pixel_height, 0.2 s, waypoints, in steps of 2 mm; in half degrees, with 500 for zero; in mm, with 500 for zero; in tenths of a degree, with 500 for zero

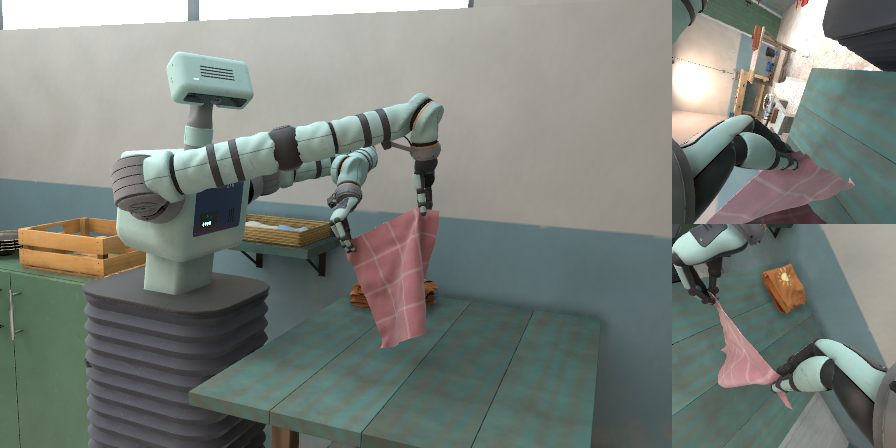R 191 185 1320, 0 91 -41, 27 40 88, 0, tips 12 36 105, 18 45 106, 3 42 107. L 40 285 1402, 36 91 -22, 51 0 86, 0, tips 12 -34 106, 17 -43 106, 3 -42 107. Base. Camera 1324, 0 16 99, 100 -3 0

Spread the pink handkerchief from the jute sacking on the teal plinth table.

R422210570500500500501t502514496i499493498m501495497 L349246520t501486495i500510496m501506497 B500500500
